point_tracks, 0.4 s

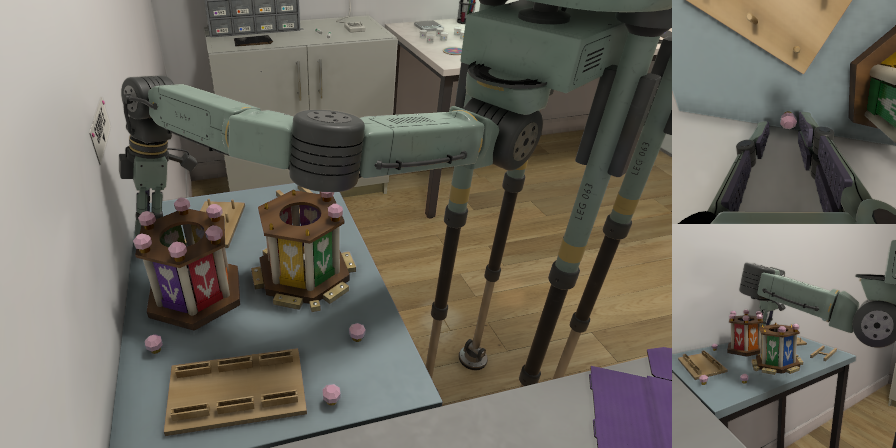R -363 -4 956, -21 85 49, 43 53 -73, 38. Base. Camera 617, -1 -81 -59
0: (147.0, 164.0, 0.898)
1: (143.0, 213.0, 0.977)
2: (147.6, 228.9, 0.935)
base: (0.000, 0.000, 0.000)

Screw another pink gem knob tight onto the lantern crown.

0: (146.6, 173.6, 0.901)
1: (142.6, 221.7, 0.980)
2: (147.2, 237.9, 0.938)
